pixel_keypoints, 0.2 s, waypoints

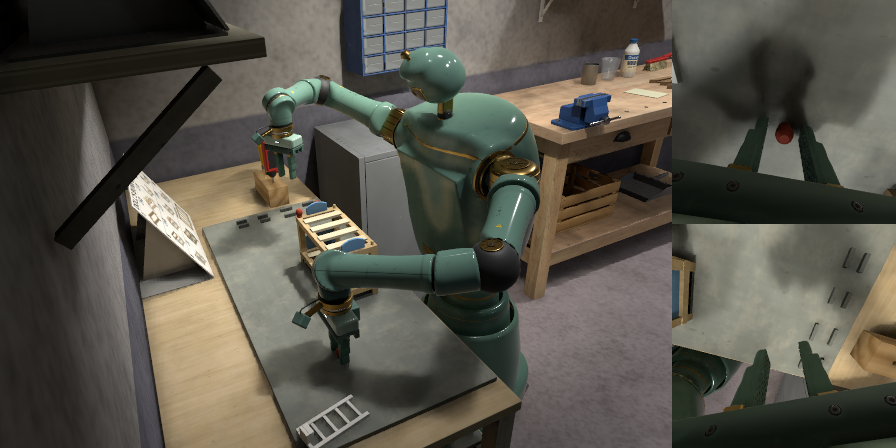R -146 -151 1460, 7 87 48, -81 -24 54, 33. L 8 269 1030, 6 87 48, -41 -42 81, 35. Base. Camera 763, -7 -87 -48

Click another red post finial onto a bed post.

L499621501501683487504692515 B500500500
